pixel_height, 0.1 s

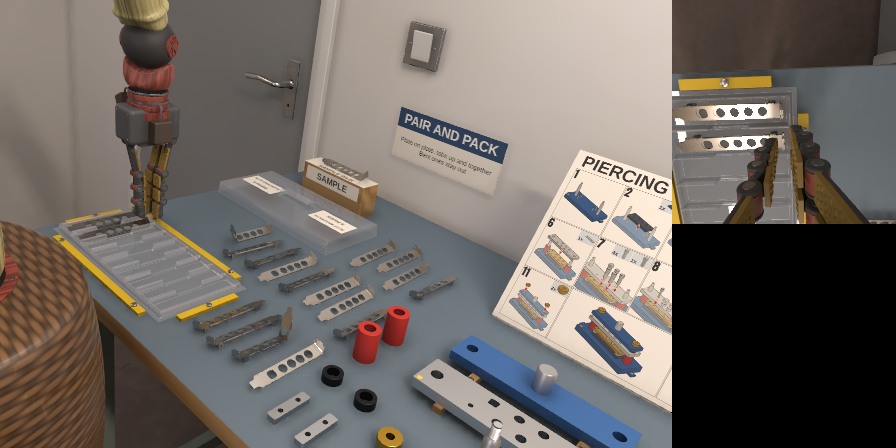R -264 444 920, 1 100 0, 68 0 74, 12. Base. Camera 485, 7 42 90, 99 -16 0

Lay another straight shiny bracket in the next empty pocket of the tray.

R149193064500486500500 B500500500
